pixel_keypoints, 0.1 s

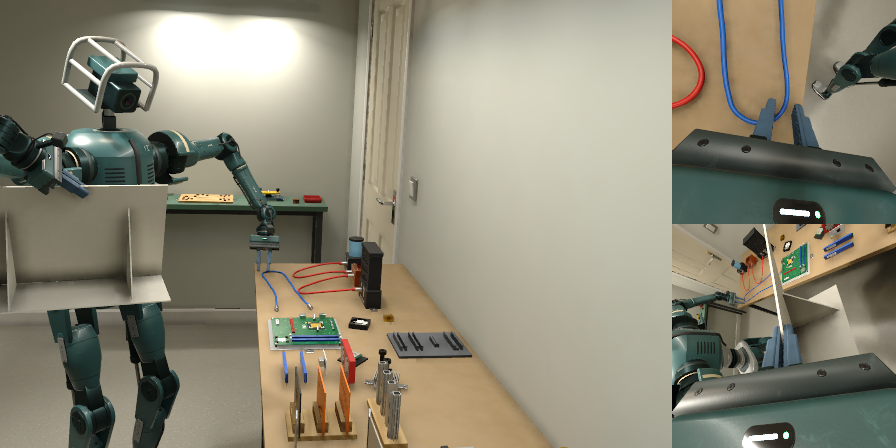R -554 -73 1420, 51 48 71, 28 69 -67, 3. L -270 164 2421, -3 97 -25, -100 -4 -6, 24. Base. Camera 740, 5 -97 -23

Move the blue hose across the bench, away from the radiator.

R201403500247444498247451501 L429517500419564500434564500 B500500500
